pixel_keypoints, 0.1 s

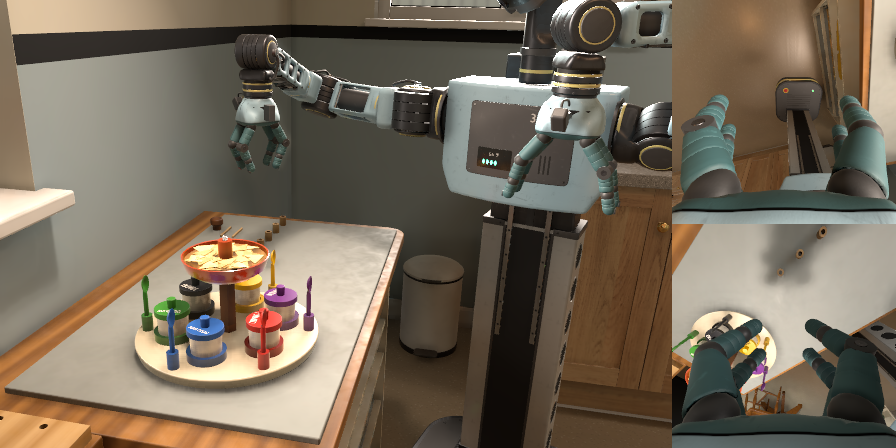R -160 -128 1245, -2 95 32, 78 -18 60, 43, tips 19 -30 131, 19 30 131, -19 30 131, -19 -30 131. L 310 -42 829, -2 94 33, -85 -19 49, 112, tips 19 66 131, 19 -66 131, -19 -66 131, -19 66 131. Base. Camera 561, 2 -94 -33

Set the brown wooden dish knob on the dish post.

R413313554401399553429393553t500500499i500500499m500500499r500500499 L734322500 B500500500
